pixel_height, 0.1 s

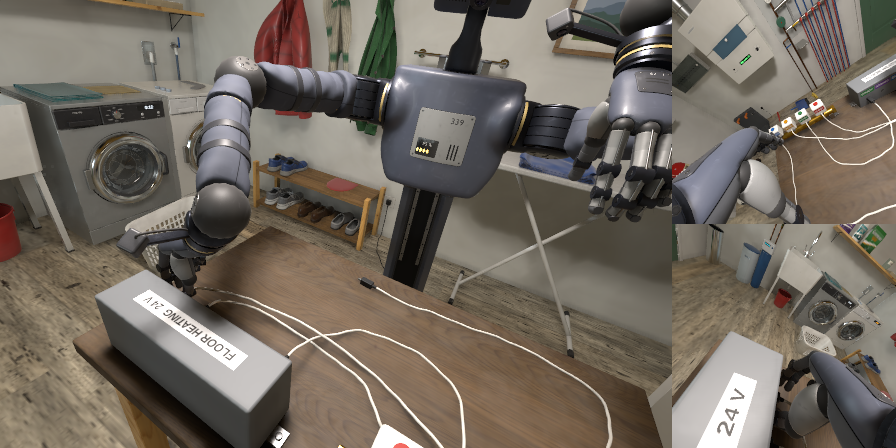R -226 400 419, -6 100 -5, -74 -1 67, 29, tips 15 25 124, 24 69 126, 6 69 125, -10 40 66, -22 39 60. L 325 120 360, 0 100 0, 37 0 93, 96, tips 15 12 123, 21 -106 124, 4 -106 125, -13 -107 122, -28 -104 102. Base. Camera 459, 6 50 87, 99 -11 0

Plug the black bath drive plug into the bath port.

R190273079500509500500t500500500i500500500m500500500r500500499l500500500 L589185341 B500500500
